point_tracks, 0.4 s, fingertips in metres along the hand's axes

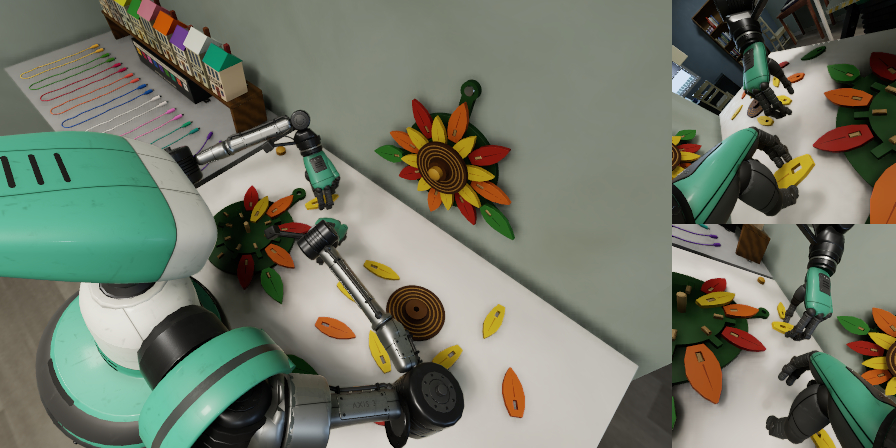R -31 63 944, 0 60 80, 18 -79 59, 52, tips 15 13 125, 24 80 126, 6 80 126, -10 41 66, -21 39 59. L -43 -66 1038, 6 60 80, -45 -70 55, 31, tips 14 -22 124, 24 -67 125, 6 -68 126, -10 -43 56, -22 -42 51. Base. Camera 855, 0 -61 -79
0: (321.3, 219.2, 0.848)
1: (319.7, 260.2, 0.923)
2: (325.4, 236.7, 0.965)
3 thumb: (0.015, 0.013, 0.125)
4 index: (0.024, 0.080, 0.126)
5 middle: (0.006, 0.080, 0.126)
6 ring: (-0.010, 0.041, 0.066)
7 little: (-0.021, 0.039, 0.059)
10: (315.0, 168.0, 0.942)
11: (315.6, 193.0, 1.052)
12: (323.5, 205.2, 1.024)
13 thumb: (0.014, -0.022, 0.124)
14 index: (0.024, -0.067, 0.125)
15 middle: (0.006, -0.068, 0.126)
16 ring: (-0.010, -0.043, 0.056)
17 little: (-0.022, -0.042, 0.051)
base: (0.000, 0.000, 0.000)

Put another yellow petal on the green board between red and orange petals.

0: (337.3, 234.0, 0.823)
1: (332.8, 274.7, 0.898)
2: (341.1, 250.5, 0.939)
3 thumb: (0.015, 0.014, 0.125)
7 little: (-0.021, 0.039, 0.060)
10: (279.9, 175.8, 0.928)
11: (286.2, 201.9, 1.035)
12: (291.2, 210.8, 1.014)
13 thumb: (0.014, -0.035, 0.121)
14 index: (0.023, -0.063, 0.124)
15 middle: (0.006, -0.060, 0.123)
17 little: (-0.021, -0.041, 0.051)
